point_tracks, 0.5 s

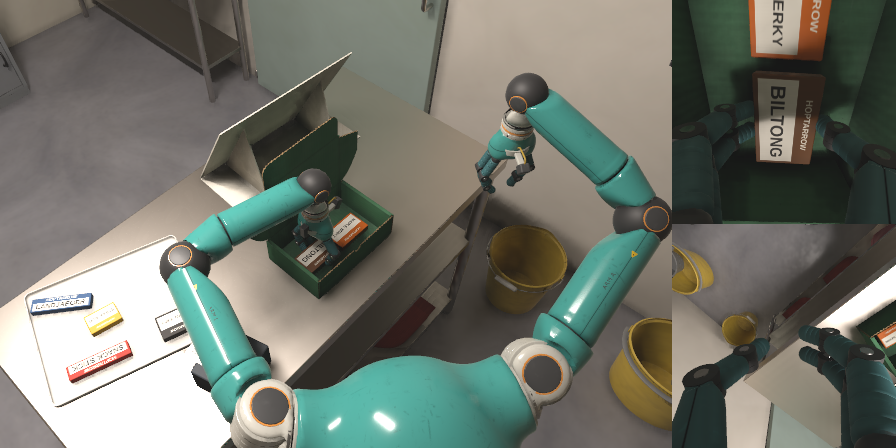R 343 -88 1208, 3 60 80, -99 14 -6, 28, tips 0 -23 146, 12 22 147, -12 22 147. L -44 65 1372, 1 61 79, 73 54 -42, 54, tips 0 38 145, 12 -33 147, -12 -34 147. Base. Camera 1158, 0 -61 -79
0: (512.1, 139.4, 1.112)
1: (511.0, 179.2, 1.210)
2: (488.8, 182.2, 1.207)
3: (0.000, -0.023, 0.146)
4: (0.012, 0.022, 0.147)
5: (-0.012, 0.022, 0.147)
10: (314.6, 219.6, 1.277)
11: (327.7, 259.6, 1.357)
12: (305.2, 242.1, 1.388)
13: (0.000, 0.038, 0.145)
14: (0.012, -0.033, 0.147)
15: (-0.012, -0.034, 0.147)
base: (0.000, 0.000, 0.000)

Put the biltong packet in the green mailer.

0: (512.1, 139.4, 1.113)
1: (511.1, 179.2, 1.210)
2: (488.7, 182.2, 1.207)
5: (-0.012, 0.023, 0.147)
10: (314.7, 222.7, 1.286)
11: (326.6, 261.4, 1.367)
12: (306.4, 245.6, 1.395)
13: (0.000, 0.036, 0.145)
14: (0.012, -0.032, 0.147)
15: (-0.012, -0.033, 0.147)
